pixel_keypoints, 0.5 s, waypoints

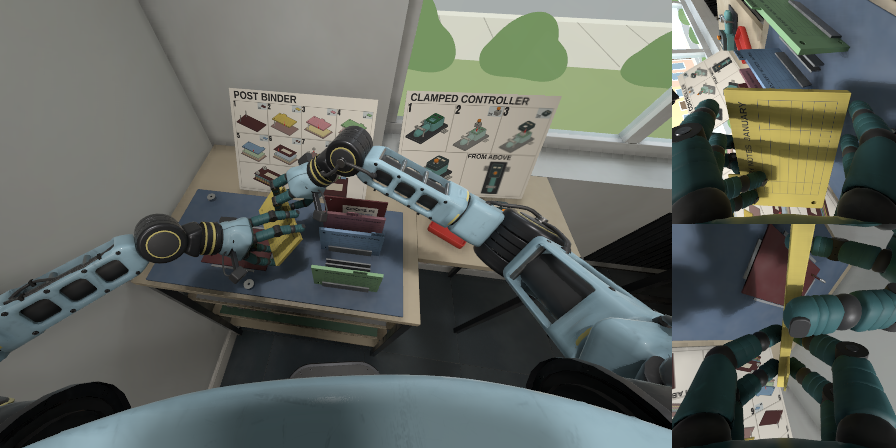R -124 -54 577, -67 32 68, -71 3 -71, 1, tips 19 -7 129, 19 11 131, -19 7 131, -19 -10 129. L -119 34 553, 74 6 67, -56 61 56, 112, tips 19 66 131, 19 -66 131, -19 -66 131, -19 66 131. Base. Camera 650, 0 -54 -84

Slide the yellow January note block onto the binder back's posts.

R477429500448464495443463504t500518492i500462470m500461464r500525487 L389520499433545497458496504t500495500i500505500m500505500r500495500 B500500500
